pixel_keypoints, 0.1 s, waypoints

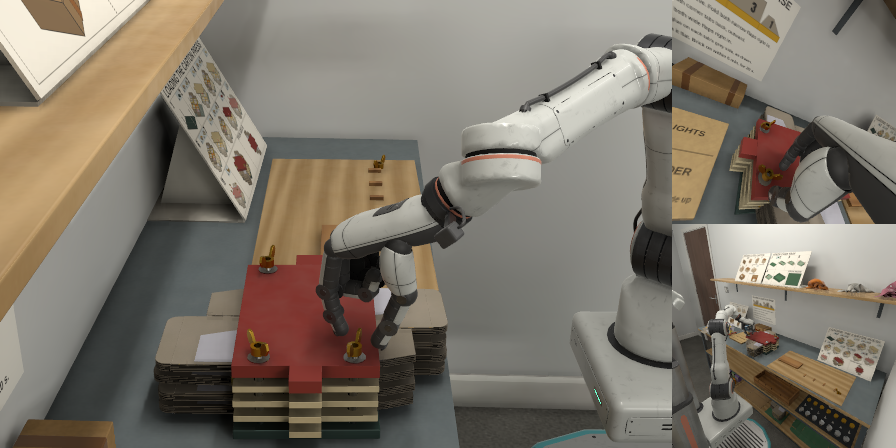R 31 131 1168, -9 90 43, -90 -25 34, 16, tips 21 40 177, 22 93 178, 9 62 98, -14 58 87, -31 58 79. Base. Camera 759, 1 -91 -42

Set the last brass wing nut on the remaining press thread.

R532526500539661499506645501t501494500i500506500m500500503r500500503l501499502 B501501500
